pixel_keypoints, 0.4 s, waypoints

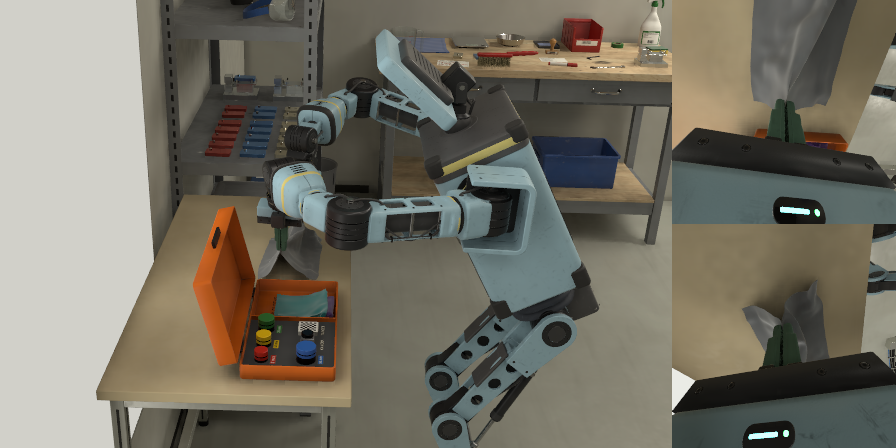R -104 -28 2382, -6 96 28, 99 9 -12, 1. L -137 53 2199, -2 85 53, 99 10 -12, 2. Base. Camera 1052, 3 -91 -41

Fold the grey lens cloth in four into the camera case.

R465395493459459494464460494 L436441494440503494435502494 B500500500
